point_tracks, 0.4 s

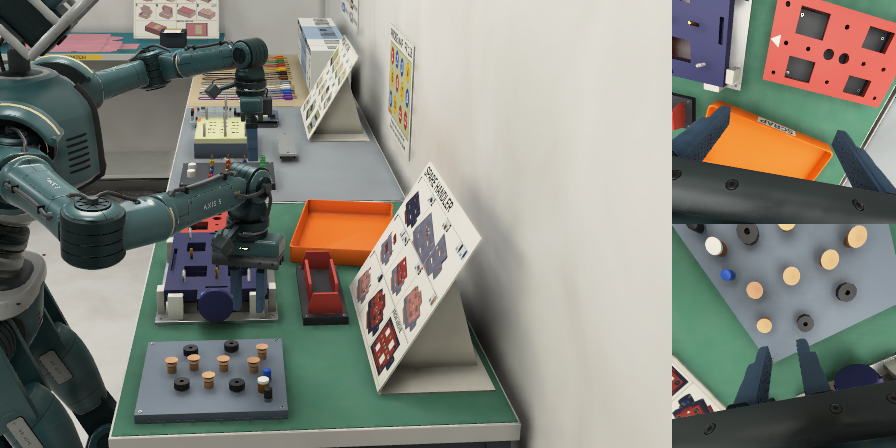R -145 132 1592, -2 94 34, -98 -8 17, 28. L -184 -166 2103, -1 94 34, -11 -33 94, 110. Base. Camera 763, 2 -94 -34
0: (247.3, 234.5, 1.552)
1: (262.0, 303.6, 1.588)
2: (234.1, 300.8, 1.596)
10: (249.9, 93.4, 2.062)
11: (250.4, 139.9, 2.163)
12: (251.9, 155.3, 2.042)
base: (0.000, 0.000, 0.000)

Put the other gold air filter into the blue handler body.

0: (258.3, 265.5, 1.473)
1: (273.6, 337.0, 1.511)
2: (243.7, 334.9, 1.515)
10: (250.0, 93.3, 2.062)
11: (250.6, 139.8, 2.164)
12: (252.1, 155.2, 2.042)
